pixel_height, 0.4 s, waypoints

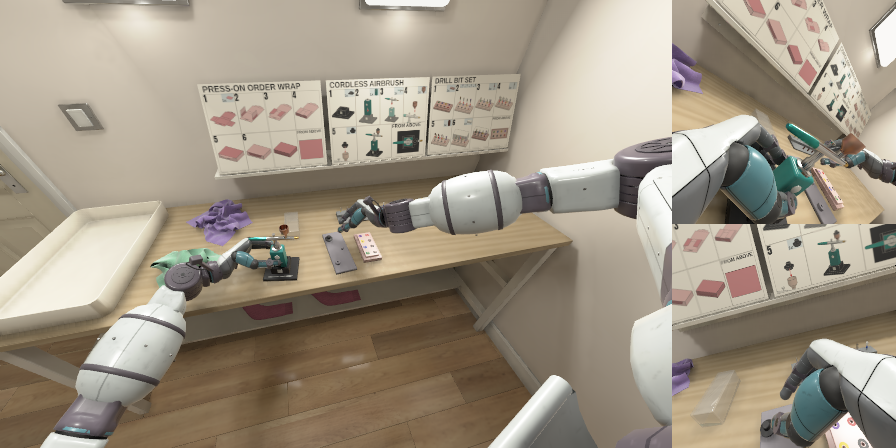R 24 524 624, -70 71 7, 11 1 99, 11, tips 21 36 153, 23 80 155, 8 55 92. L -191 540 487, 96 26 5, 5 0 -100, 30, tips 21 -32 153, 30 -82 154, 6 -83 154. Camera 610, 0 64 77, 100 0 0

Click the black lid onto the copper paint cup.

R340226076500500500501t500500500i500501500m500500500 L275255069500500500485t501474492i500518494m500510497
